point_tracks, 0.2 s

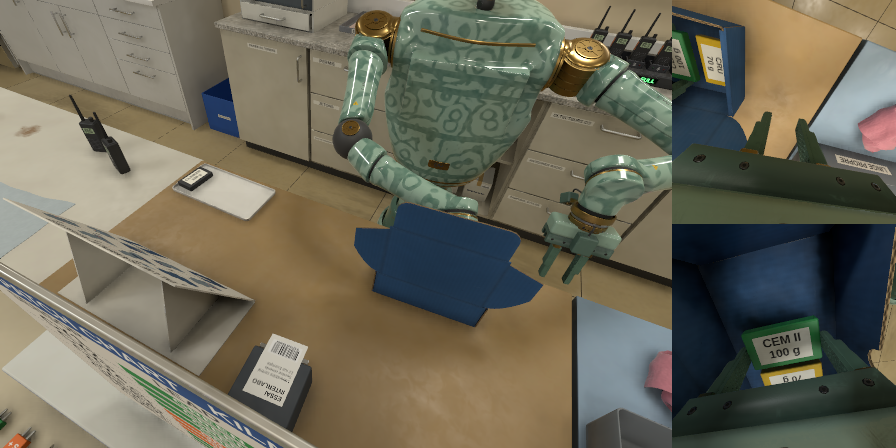R 233 125 845, -5 68 73, 35 -67 65, 94. L 449 101 706, -14 84 52, 93 29 -22, 35. Base. Camera 717, 4 -70 -72
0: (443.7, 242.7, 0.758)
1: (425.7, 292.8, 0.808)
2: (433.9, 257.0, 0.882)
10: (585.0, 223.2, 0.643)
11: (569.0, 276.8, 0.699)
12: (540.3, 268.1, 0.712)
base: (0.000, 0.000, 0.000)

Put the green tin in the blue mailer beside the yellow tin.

0: (442.2, 245.3, 0.764)
1: (424.8, 293.3, 0.817)
2: (432.4, 260.5, 0.885)
10: (585.0, 223.2, 0.643)
11: (569.1, 276.9, 0.699)
12: (540.2, 268.1, 0.712)
